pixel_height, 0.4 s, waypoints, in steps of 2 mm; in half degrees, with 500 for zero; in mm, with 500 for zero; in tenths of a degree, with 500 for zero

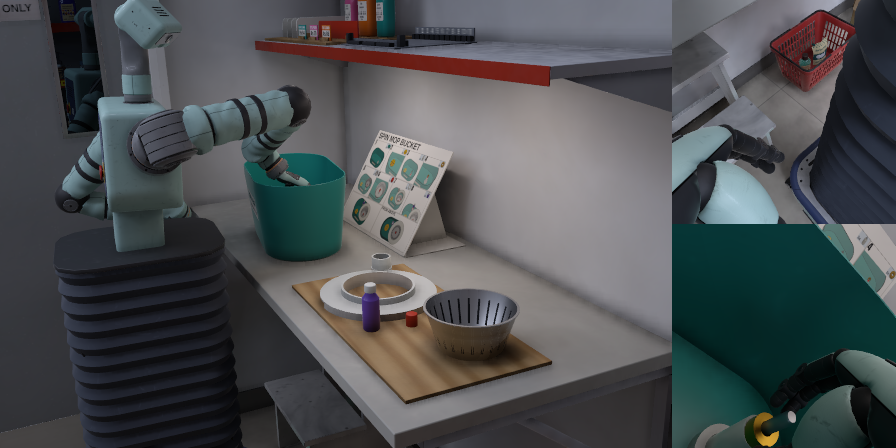R -121 525 1855, 1 100 1, 100 -1 0, 32, tips 12 17 104, 20 62 105, 5 62 105. L -474 731 1894, -39 77 -51, -87 -49 -7, 81, tips 13 10 103, 18 -89 104, 3 -90 105. Base. Camera 1501, -1 29 96, 100 5 0

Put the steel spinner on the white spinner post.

R299176534500500500516t500492500i500508500m500508500 L182279385500500500500 B500500500
